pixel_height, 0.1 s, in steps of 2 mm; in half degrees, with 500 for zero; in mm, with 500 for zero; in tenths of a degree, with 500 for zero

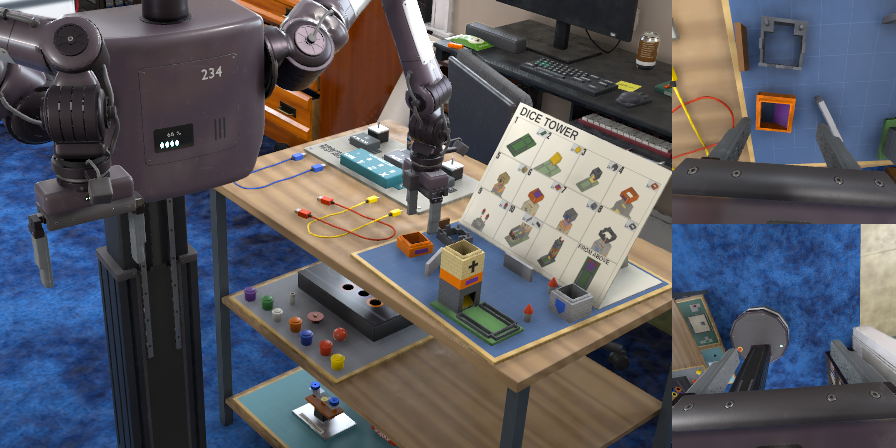R -298 650 1082, 0 100 0, -85 0 -53, 110. L 204 970 1828, 0 100 0, 44 0 -90, 78. Base. Camera 1861, 1 48 88, 100 -2 0

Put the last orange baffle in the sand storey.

R093263605 L416224435500502500500 B500500500
